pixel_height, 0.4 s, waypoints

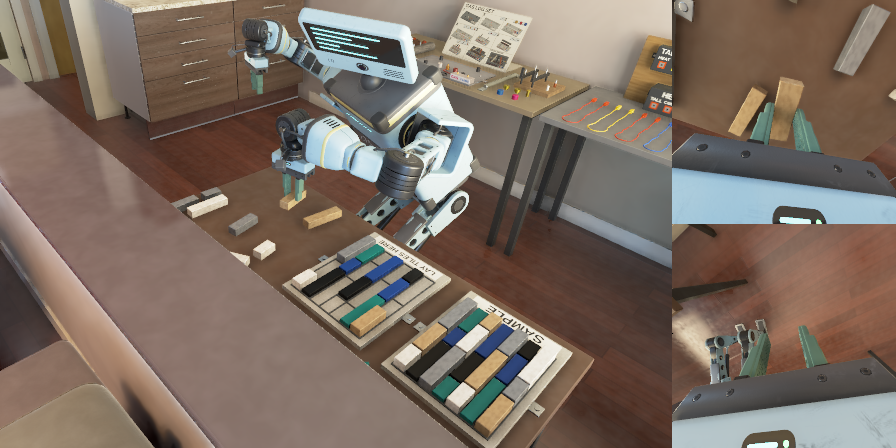R -254 675 1801, 0 100 -1, -48 1 88, 41. L -78 745 1192, 0 100 0, -85 0 53, 27. Base. Camera 842, 3 58 82, 100 -6 0

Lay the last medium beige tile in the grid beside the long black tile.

R256088166500500500500 L313223096500520499492
